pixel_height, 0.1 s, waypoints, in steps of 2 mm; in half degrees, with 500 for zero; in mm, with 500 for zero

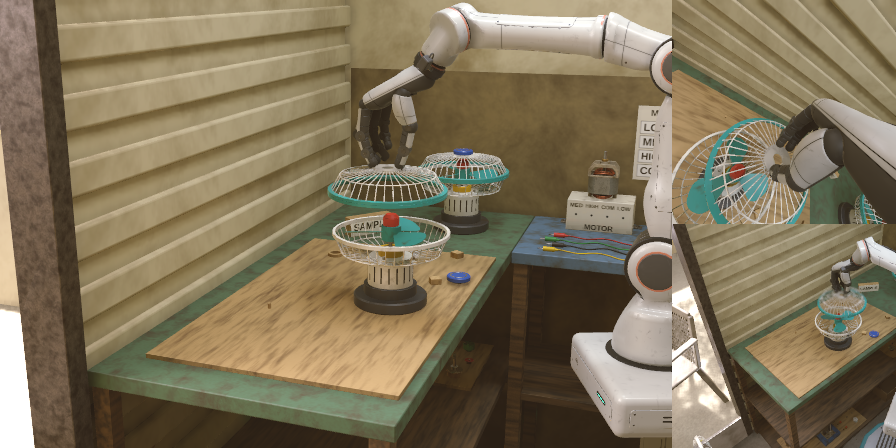R 99 340 1744, 0 100 1, -88 -1 48, 37, tips 20 36 177, 30 92 179, 5 96 178, -18 87 173, -39 90 155. Camera 1490, 0 26 96, 100 0 0

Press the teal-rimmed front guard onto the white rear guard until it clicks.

R389169569499499499485t503521495i499489497m500493498r500501500l500501500
